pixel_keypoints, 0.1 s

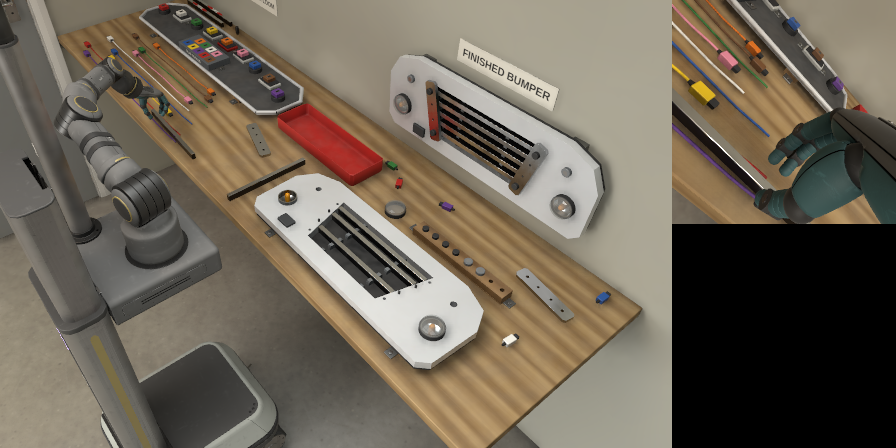R -553 -338 1869, 0 71 70, 80 -42 43, 23, tips 13 22 105, 20 57 105, 5 57 105. Base. Camera 1162, 0 -71 -70

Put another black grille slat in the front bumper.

R323295517323350515339341517t500500500i500500500m500500500 B500500500
